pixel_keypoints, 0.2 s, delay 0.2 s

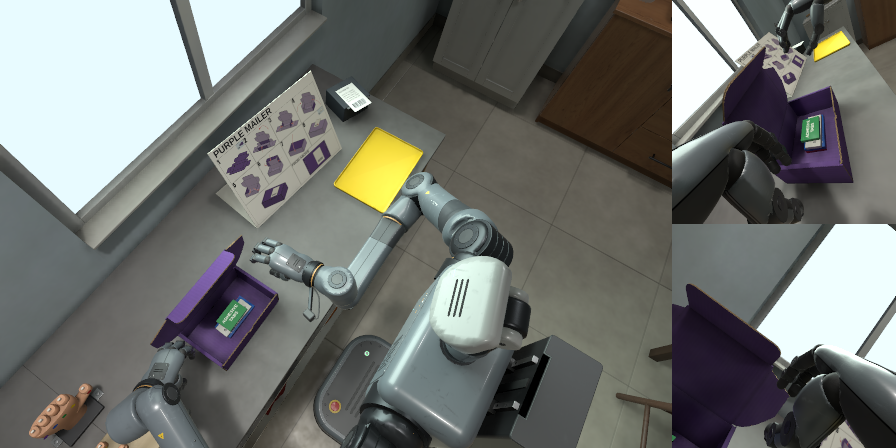R -179 103 1076, -58 9 81, -64 -66 -39, 43, tips 17 18 123, 26 77 125, 6 78 125, -15 77 121. L -362 346 1015, 0 39 92, -4 92 -39, 42, tips 17 -18 123, 26 -76 125, 6 -76 125, -15 -76 121. Camera 1232, 6 -44 -90

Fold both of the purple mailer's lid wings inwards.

R454491545443536520429514546t500500500i500499500m500499500r500499500 L307718463337744466327703468t500500500i500500500m500500500r500500500
